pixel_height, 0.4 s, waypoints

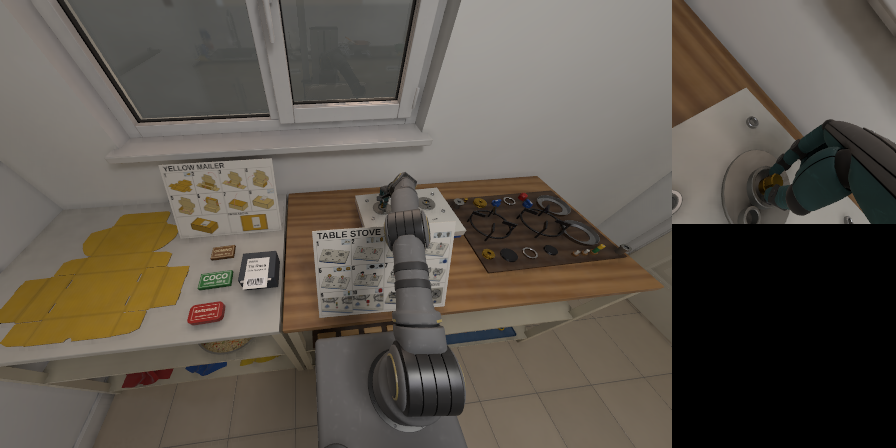R 202 664 699, 0 100 0, -14 0 99, 3, tips 9 27 105, 17 48 105, 5 38 58. Base. Head -6 49. Camera 753, 0 75 66, 100 0 0

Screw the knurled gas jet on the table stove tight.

R382202089500500500501t505498499i496503500m500500499 B500500500
